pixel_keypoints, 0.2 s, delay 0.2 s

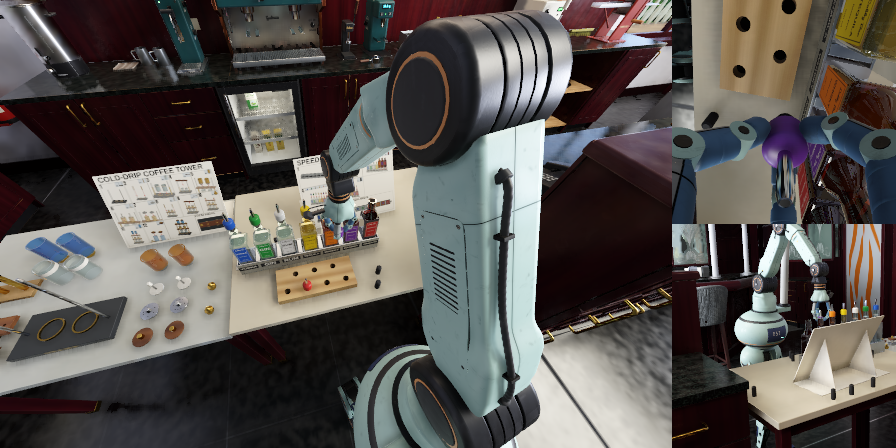R 7 22 718, 0 64 77, 9 -77 63, 24, tips 0 -19 145, 17 11 146, -18 10 145. Base. Camera 1552, 0 -63 -77

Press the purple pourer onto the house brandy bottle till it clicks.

R510418439507472454510462441t500519490i475486484m523487486 B500500500
